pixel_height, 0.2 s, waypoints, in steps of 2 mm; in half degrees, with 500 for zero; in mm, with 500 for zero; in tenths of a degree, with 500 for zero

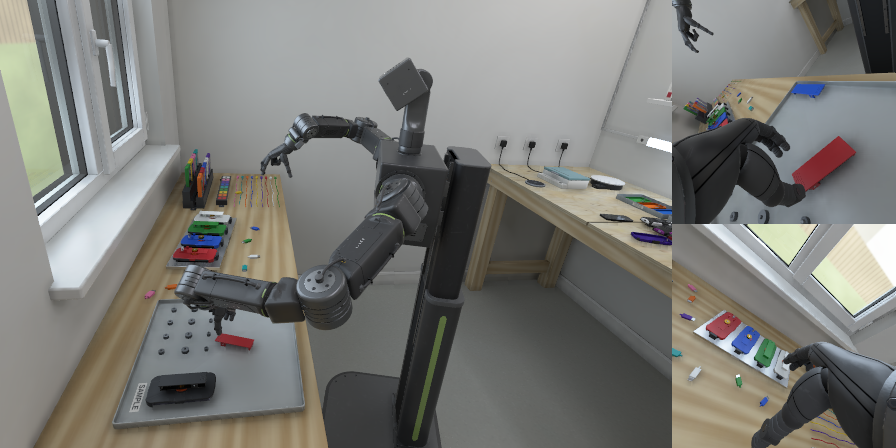R -178 443 1367, 0 100 1, -100 0 10, 81, tips 13 -11 103, 20 90 104, 5 89 105, -8 34 55, -18 33 50. L -228 663 798, 0 100 0, -17 0 -99, 44, tips 13 -11 104, 20 -68 105, 5 -68 105, -8 -34 56, -18 -33 50. Base. Camera 1525, 3 42 91, 100 -8 0

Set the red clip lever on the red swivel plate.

R276173541500500500499t500500500m500500500r500500499l500500499 L224329422499501500500t500500500i500500500m500500500r500500500l500499500 B500500500
